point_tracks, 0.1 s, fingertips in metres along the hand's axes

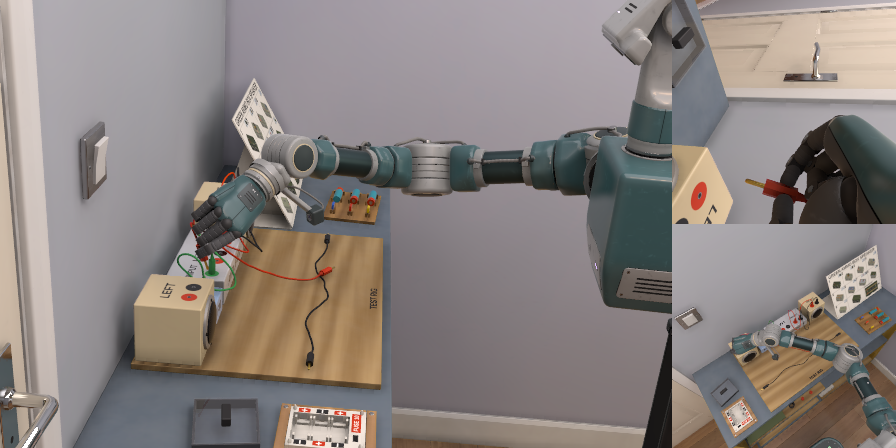R -218 45 1376, -78 60 16, 0 26 -97, 0, tips 17 35 105, 19 56 107, 6 45 62, -10 42 56, -22 42 51. Base. Camera 776, 6 -92 -38
0: (253.9, 205.0, 1.357)
1: (195.7, 249.9, 1.386)
2: (193.7, 253.7, 1.366)
3 thumb: (0.017, 0.035, 0.105)
4 index: (0.019, 0.056, 0.107)
5 middle: (0.006, 0.045, 0.062)
6 ring: (-0.010, 0.042, 0.056)
7 little: (-0.022, 0.042, 0.051)
base: (0.000, 0.000, 0.000)

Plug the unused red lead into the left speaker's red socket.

0: (245.1, 219.3, 1.370)
1: (182.7, 259.3, 1.392)
2: (182.1, 264.3, 1.373)
3 thumb: (0.018, 0.044, 0.101)
4 index: (0.020, 0.046, 0.101)
6 ring: (-0.011, 0.043, 0.055)
7 little: (-0.021, 0.042, 0.051)
